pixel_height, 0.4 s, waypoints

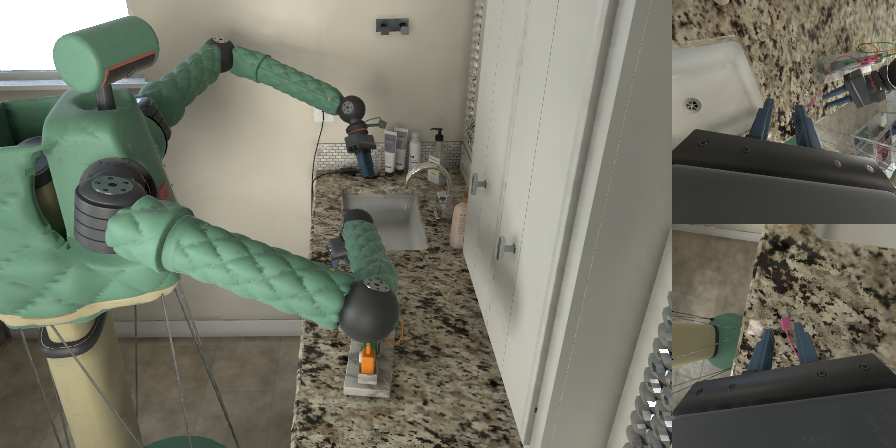R -7 988 1483, -21 86 46, 91 1 41, 29. L 83 825 1739, 23 80 -55, -52 -37 -77, 30. Base. Camera 1074, -1 50 87, 100 2 0

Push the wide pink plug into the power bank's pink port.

R340265069501504513500 L367172249 B500500500
